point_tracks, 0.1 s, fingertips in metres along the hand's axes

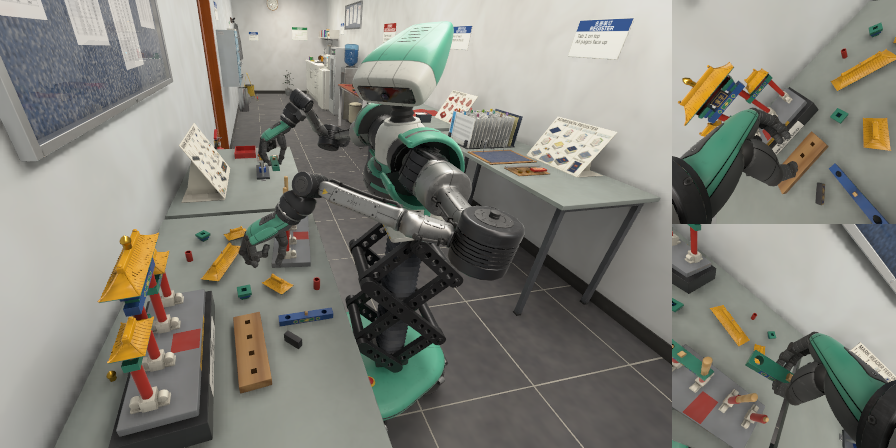R -215 -219 1121, -2 87 50, -97 11 -23, 19, tips 15 30 124, 24 63 126, 6 63 125, -10 42 56, -22 42 51. L -160 83 745, -3 87 50, 100 1 4, 37, tips 15 -21 124, 24 -72 125, 7 -73 126, -10 -41 66, -21 -39 59. Base. Camera 672, 3 -87 -50
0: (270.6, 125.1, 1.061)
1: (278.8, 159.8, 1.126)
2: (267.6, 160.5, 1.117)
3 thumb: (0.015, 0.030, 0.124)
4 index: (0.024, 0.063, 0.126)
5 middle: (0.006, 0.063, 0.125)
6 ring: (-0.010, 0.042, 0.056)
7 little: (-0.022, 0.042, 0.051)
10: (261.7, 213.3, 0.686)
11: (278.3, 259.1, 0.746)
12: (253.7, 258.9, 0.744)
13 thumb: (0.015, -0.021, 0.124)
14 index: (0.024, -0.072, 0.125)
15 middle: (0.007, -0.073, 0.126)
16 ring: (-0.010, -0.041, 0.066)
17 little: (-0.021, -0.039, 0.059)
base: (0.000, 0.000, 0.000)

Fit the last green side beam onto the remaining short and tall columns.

0: (270.6, 125.0, 1.064)
1: (276.7, 159.9, 1.126)
2: (269.7, 160.3, 1.120)
3 thumb: (0.017, 0.049, 0.118)
4 index: (0.022, 0.052, 0.122)
5 middle: (0.006, 0.054, 0.122)
6 ring: (-0.011, 0.042, 0.056)
7 little: (-0.021, 0.041, 0.051)
10: (261.6, 212.7, 0.687)
11: (278.2, 258.5, 0.747)
12: (253.6, 258.3, 0.745)
16 ring: (-0.010, -0.040, 0.065)
17 little: (-0.021, -0.039, 0.060)
base: (0.003, -0.015, -0.090)
